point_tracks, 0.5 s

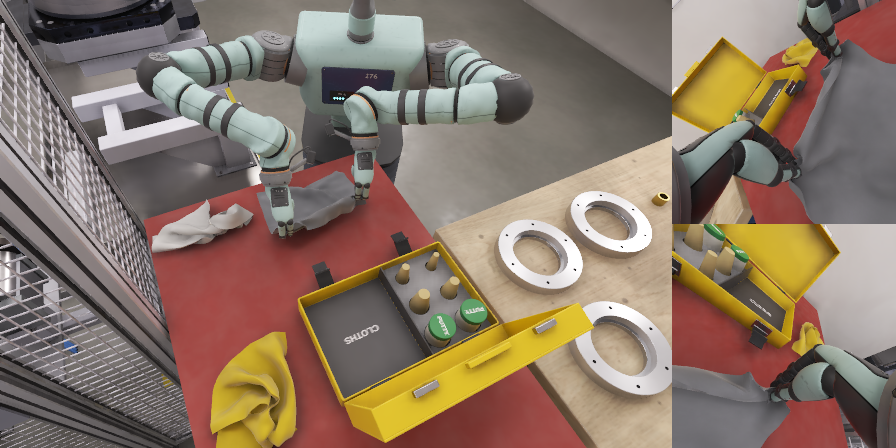R -107 15 865, -3 59 81, 12 81 -58, 0, tips 11 34 106, 18 43 106, 3 42 107. L 55 -69 939, -3 58 81, -11 -81 58, 0, tips 15 -31 105, 18 -43 105, 4 -38 105. Base. Camera 792, 3 -59 -81
0: (281.9, 194.5, 0.767)
1: (286.3, 226.0, 0.870)
2: (286.7, 233.4, 0.859)
3: (0.011, 0.034, 0.106)
4: (0.018, 0.043, 0.106)
5: (0.003, 0.042, 0.107)
10: (362.4, 158.1, 0.842)
11: (357.6, 190.9, 0.945)
12: (358.8, 197.3, 0.934)
13: (0.015, -0.031, 0.105)
14: (0.018, -0.043, 0.105)
15: (0.004, -0.038, 0.105)
base: (0.000, 0.000, 0.000)

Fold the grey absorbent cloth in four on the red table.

0: (285.9, 204.5, 0.767)
1: (289.4, 235.0, 0.869)
2: (289.9, 242.5, 0.858)
3: (0.017, 0.068, 0.090)
4: (0.016, 0.022, 0.095)
5: (0.004, 0.030, 0.100)
10: (365.1, 164.0, 0.841)
11: (359.8, 196.6, 0.944)
12: (361.1, 203.0, 0.932)
13: (0.016, -0.061, 0.091)
14: (0.016, -0.025, 0.096)
15: (0.005, -0.029, 0.100)
